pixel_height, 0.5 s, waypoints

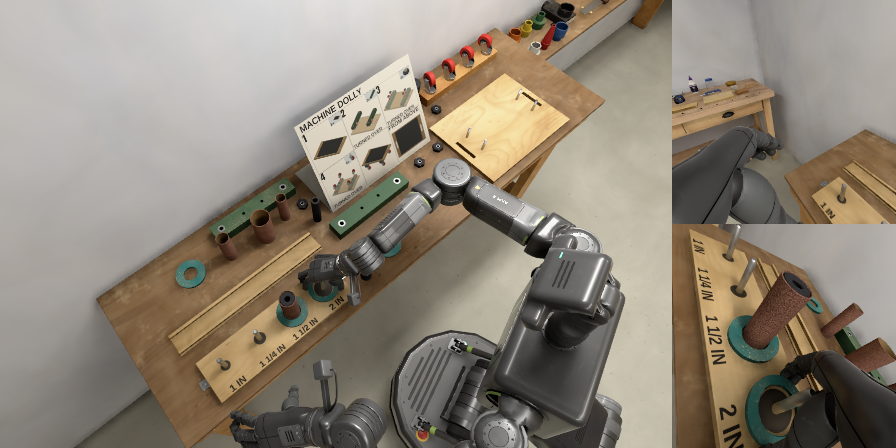R -64 1167 420, -2 100 0, -99 -2 10, 80, tips 15 0 124, 24 95 126, 6 95 125, -10 43 56, -22 41 51. L -153 888 90, -38 82 43, 88 17 44, 96, tips 15 12 123, 21 -106 124, 4 -106 125, -13 -107 122, -28 -104 102. Base. Camera 1200, -2 89 46, 100 3 0

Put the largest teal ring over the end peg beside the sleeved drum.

R322282058500500500510t500494500i500506500m500506500r500500502l501499501 L265403312 B500500500
